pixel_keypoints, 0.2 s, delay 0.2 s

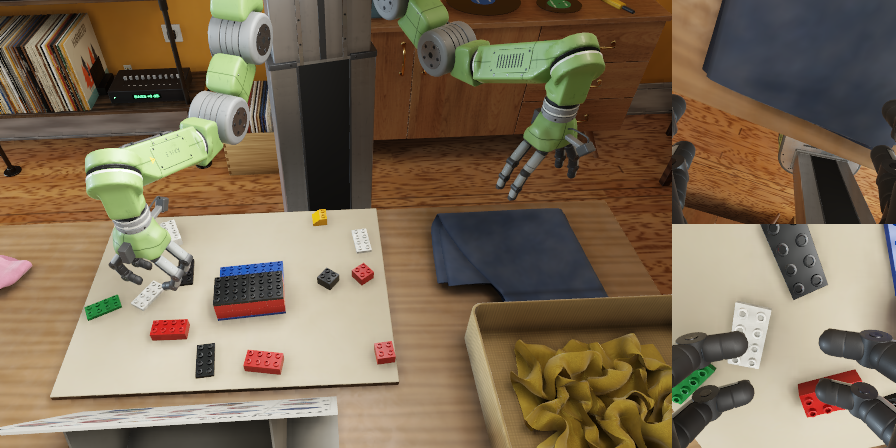R -334 104 979, 3 71 70, 97 16 -20, 41, tips 18 -29 131, 18 29 131, -18 28 131, -18 -28 131. L 403 -92 1044, 2 71 71, -90 31 -29, 126, tips 18 74 147, 18 -74 147, -18 -74 147, -18 74 147. Base. Camera 824, -2 -71 -71

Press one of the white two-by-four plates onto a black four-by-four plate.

R288522514297579516320595509t500500500i500500500m500500500r500500500 L715355500 B500500500
